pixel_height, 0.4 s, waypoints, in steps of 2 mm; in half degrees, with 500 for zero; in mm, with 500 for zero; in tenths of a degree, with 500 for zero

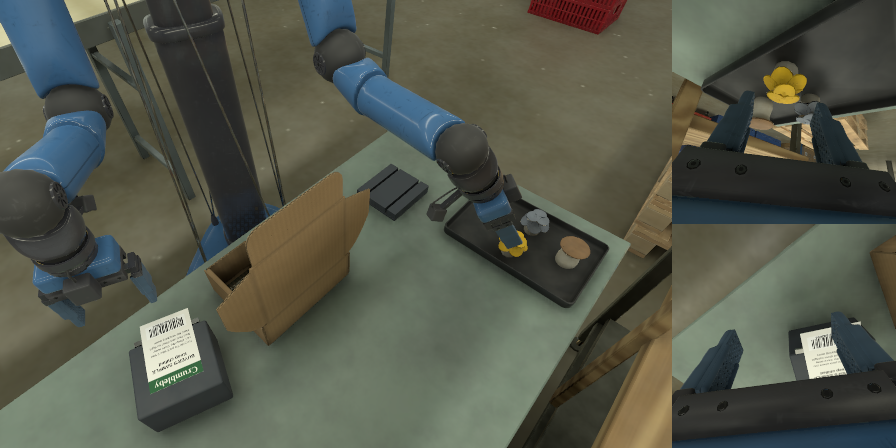R -346 535 294, 0 100 0, 93 0 38, 94. L 305 572 466, 56 83 1, -2 0 100, 60. Base. Camera 1476, -1 77 64, 100 2 0

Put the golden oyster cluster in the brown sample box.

R114302471 L513236436500499500511 B500500500
